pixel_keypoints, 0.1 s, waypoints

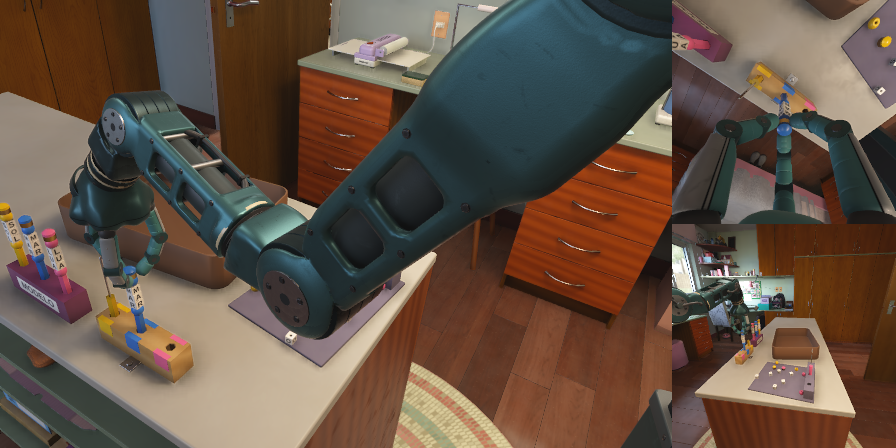R -286 63 674, -7 82 56, 92 27 -30, 16, tips 0 -16 152, 15 8 152, -14 8 152. Base. Camera 614, 6 -83 -56

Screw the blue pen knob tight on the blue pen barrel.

R276456499278569486309565513t500497499i502501499m498501499 B500500500
